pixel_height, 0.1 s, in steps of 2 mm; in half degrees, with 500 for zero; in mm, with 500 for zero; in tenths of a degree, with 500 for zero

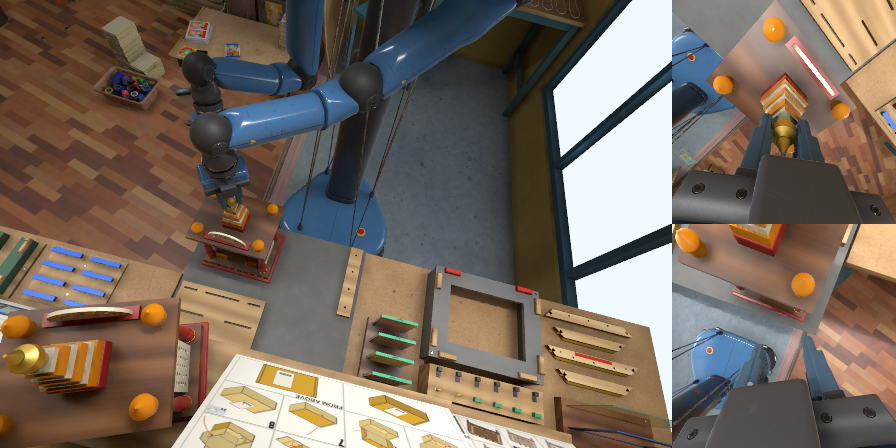R -213 767 571, 12 91 -41, -95 0 -30, 41. L -159 710 411, 0 100 0, -92 0 -39, 27. Base. Camera 1822, 11 89 45, 99 -13 0

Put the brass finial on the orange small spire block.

R220157527 L230199554500553500473 B500500500
